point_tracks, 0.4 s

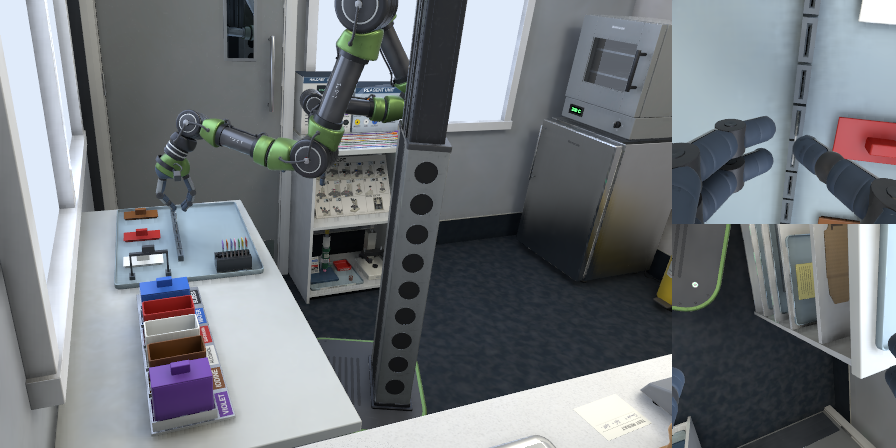R -107 -163 1780, -41 88 22, -84 -28 -46, 126, tips 0 -75 146, 12 74 147, -12 74 147. L -442 -53 1527, 1 89 45, -95 15 -28, 11, tips 0 15 146, 12 -14 147, -12 -14 146. Base. Camera 746, 7 -90 -43
0: (317.4, 139.7, 1.753)
1: (321.5, 180.4, 1.813)
2: (282.6, 165.9, 1.747)
3: (0.000, -0.075, 0.146)
4: (0.012, 0.074, 0.147)
5: (-0.012, 0.074, 0.147)
10: (171.4, 163.8, 1.474)
11: (171.8, 204.9, 1.523)
12: (183.3, 203.4, 1.532)
13: (0.000, 0.015, 0.146)
14: (0.012, -0.014, 0.147)
15: (-0.012, -0.014, 0.146)
base: (0.000, 0.000, 0.000)

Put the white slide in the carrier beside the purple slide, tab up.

0: (317.5, 139.7, 1.753)
1: (321.6, 180.4, 1.813)
2: (282.7, 165.9, 1.746)
10: (167.6, 163.8, 1.488)
11: (167.8, 204.4, 1.538)
12: (179.3, 202.9, 1.547)
